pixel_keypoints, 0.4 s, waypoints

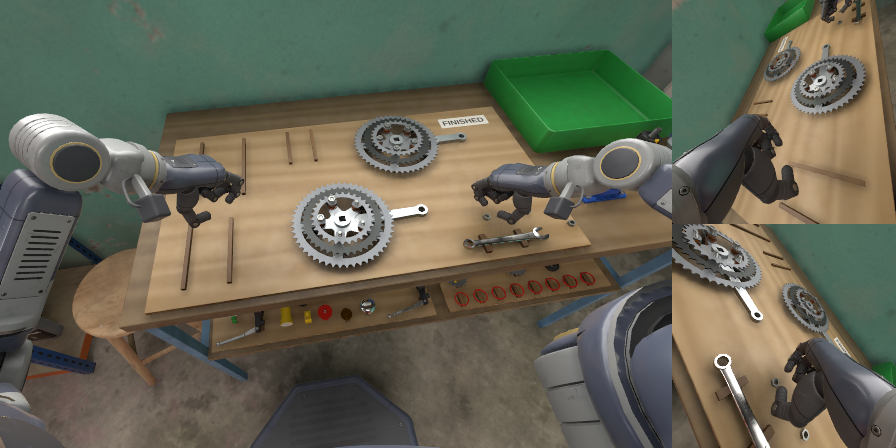R 316 -26 629, 0 56 83, -64 -64 43, 12, tips 17 28 107, 17 67 108, 6 43 74, -10 40 66, -21 39 60. L -205 -23 541, 0 56 83, -67 62 -42, 19, tips 17 -23 106, 17 -71 108, 6 -44 74, -10 -40 66, -21 -39 60. Base. Camera 537, 0 -56 -83

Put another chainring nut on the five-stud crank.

R674429522655496517639478521t500500500i500500500m500500500r500500499l500500500 L357405500373490498393468502i500500500m500500499r500500500l500500499 B500500500
